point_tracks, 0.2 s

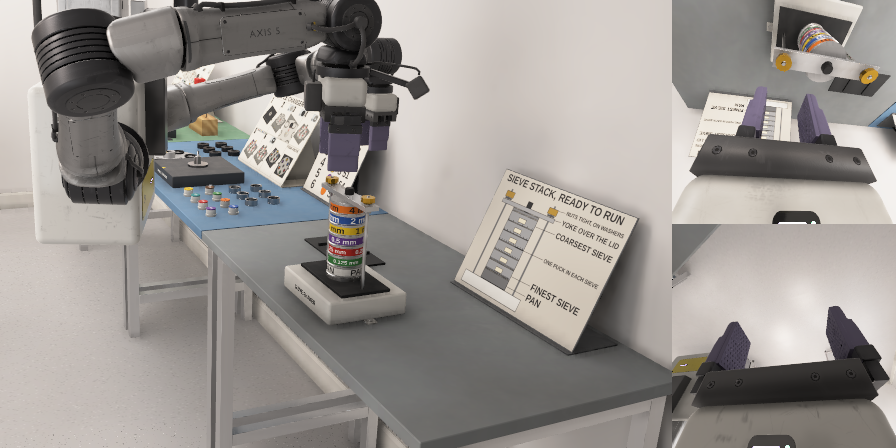R 3 -95 1097, -5 95 30, 12 30 -95, 94. L 74 -168 1680, -5 95 30, -42 -30 86, 40. Base. Camera 721, 5 -95 -30
0: (342.1, 61.2, 1.061)
1: (332.2, 143.1, 1.151)
2: (342.3, 162.1, 1.043)
10: (375.1, 82.0, 1.643)
11: (364.5, 137.9, 1.705)
12: (378.0, 144.0, 1.654)
base: (0.000, 0.000, 0.000)

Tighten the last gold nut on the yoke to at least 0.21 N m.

0: (342.1, 61.4, 1.061)
1: (332.2, 143.3, 1.151)
2: (342.3, 162.3, 1.043)
10: (375.4, 79.7, 1.642)
11: (364.7, 135.8, 1.704)
12: (378.3, 141.8, 1.653)
